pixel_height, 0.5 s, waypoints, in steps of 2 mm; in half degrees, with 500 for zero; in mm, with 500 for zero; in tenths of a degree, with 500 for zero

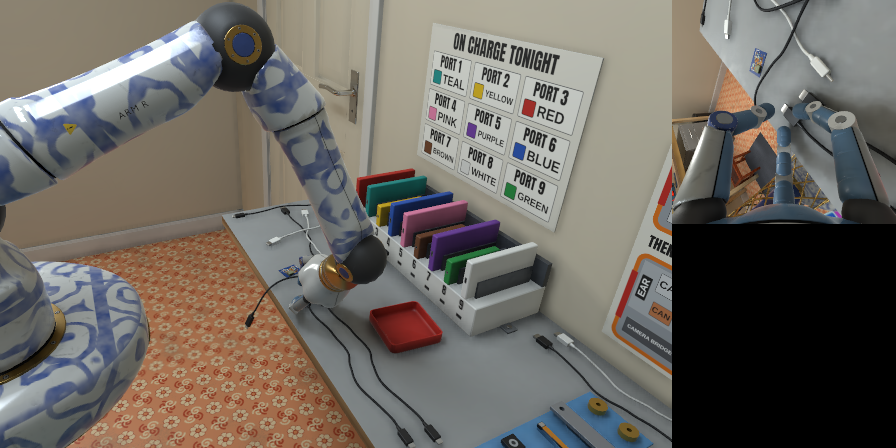R -34 558 761, -33 71 62, 33 71 -63, 25, tips 0 -21 147, 18 10 146, -18 10 147. Base. Camera 1367, 2 47 88, 100 -4 0

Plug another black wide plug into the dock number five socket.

R305296399500500500502t500501500i502503502m500500500 B500500500
